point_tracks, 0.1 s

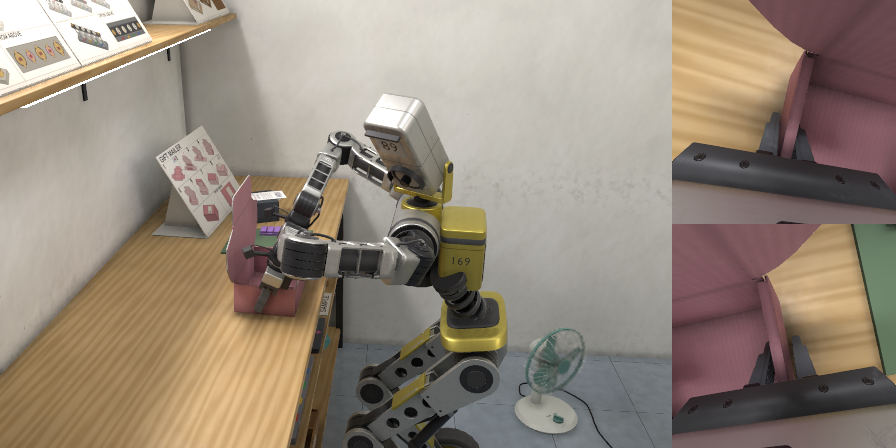R -169 118 1934, -43 82 37, 9 -37 92, 23. L -192 205 1723, -41 83 37, 9 -37 93, 14. Base. Camera 863, 0 -93 -37
0: (292.3, 229.9, 1.890)
1: (274.1, 267.9, 1.914)
2: (276.6, 261.3, 1.954)
10: (277.1, 265.6, 1.678)
11: (260.4, 300.9, 1.738)
12: (257.9, 307.2, 1.707)
base: (0.000, 0.000, 0.000)

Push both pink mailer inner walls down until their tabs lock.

0: (292.2, 231.1, 1.892)
1: (272.1, 271.8, 1.899)
2: (277.0, 259.0, 1.975)
10: (278.1, 267.7, 1.681)
11: (261.6, 298.9, 1.758)
12: (256.4, 312.2, 1.694)
